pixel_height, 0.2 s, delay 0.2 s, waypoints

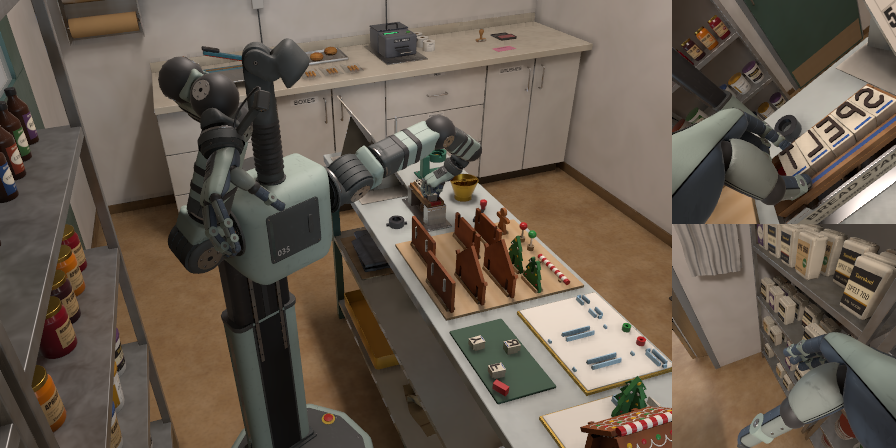R -134 424 692, 61 74 -28, -57 16 -81, 81, tips 13 -10 103, 18 89 104, 3 90 105, -11 90 102. L 262 964 1721, -7 96 25, 96 0 27, 19, tips 12 -17 104, 13 -60 105, 6 -37 53, -8 -36 47. Base. Camera 1048, -3 53 85, 100 6 0

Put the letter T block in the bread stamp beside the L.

R256224624500500500500 L430193084500501499509t501508500i500492500m500501503r500501503 B500500500
